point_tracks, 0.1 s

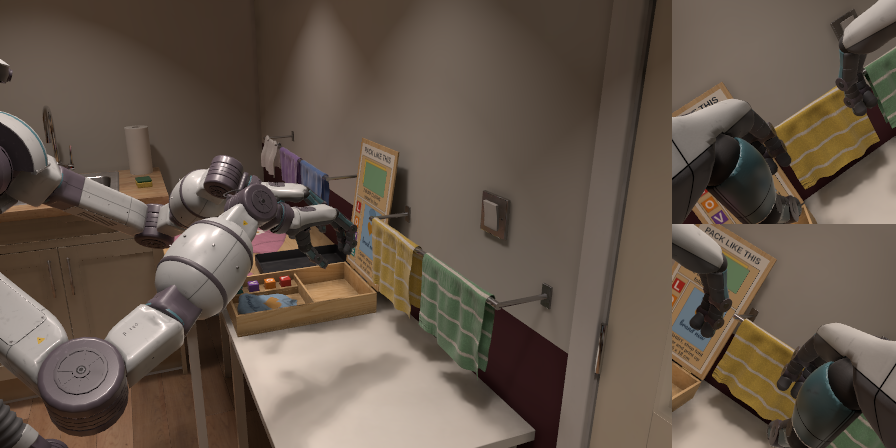R -8 66 1291, 37 76 53, 77 -57 28, 39, tips 21 28 153, 30 88 155, 6 88 154. L -66 17 1433, 47 82 32, -87 50 -1, 40, tips 21 -28 153, 30 -88 155, 6 -88 155. Base. Camera 1543, -1 -95 -31
0: (310.6, 211.3, 1.228)
1: (321.3, 259.8, 1.283)
2: (341.5, 244.5, 1.300)
3: (0.021, 0.028, 0.153)
4: (0.030, 0.088, 0.155)
5: (0.006, 0.088, 0.154)
10: (285.5, 189.9, 1.394)
11: (298.6, 235.8, 1.433)
12: (319.2, 224.1, 1.434)
13: (0.021, -0.028, 0.153)
14: (0.030, -0.088, 0.155)
15: (0.006, -0.088, 0.155)
base: (0.000, 0.000, 0.000)

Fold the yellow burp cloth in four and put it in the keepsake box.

0: (325.6, 204.6, 1.216)
1: (338.4, 252.9, 1.272)
2: (358.5, 236.9, 1.286)
4: (0.030, 0.088, 0.154)
10: (297.8, 183.6, 1.385)
11: (313.0, 229.0, 1.425)
12: (333.0, 216.0, 1.427)
